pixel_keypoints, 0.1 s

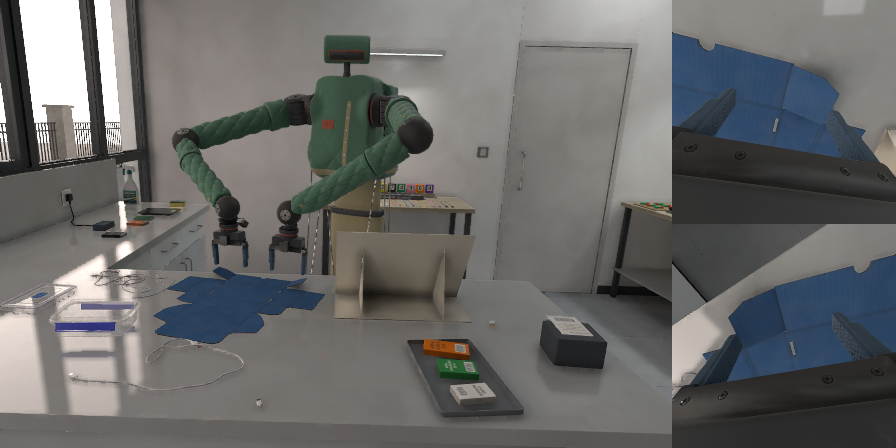R -394 144 1663, 0 98 22, 96 6 -28, 110. L -175 163 1604, -5 97 24, 96 12 -26, 110. Base. Camera 590, 2 -97 -23

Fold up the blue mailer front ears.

R389516506376560506406565506 L457527500473579500440571500 B500500500
